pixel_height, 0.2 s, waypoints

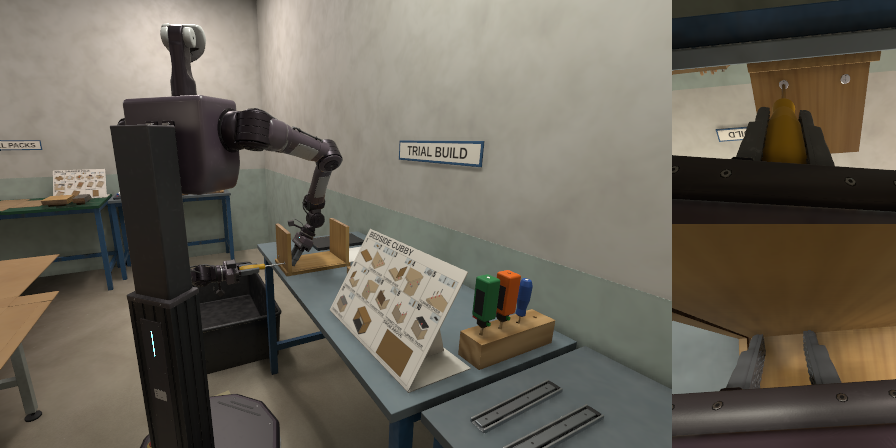R -191 512 1385, -49 84 -22, -41 0 91, 36. L -333 517 1321, 91 0 42, -41 -18 90, 27. Base. Camera 556, 0 24 97, 100 0 0

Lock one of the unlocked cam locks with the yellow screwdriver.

R290261044499501500500 L255267039553500525473 B500500500
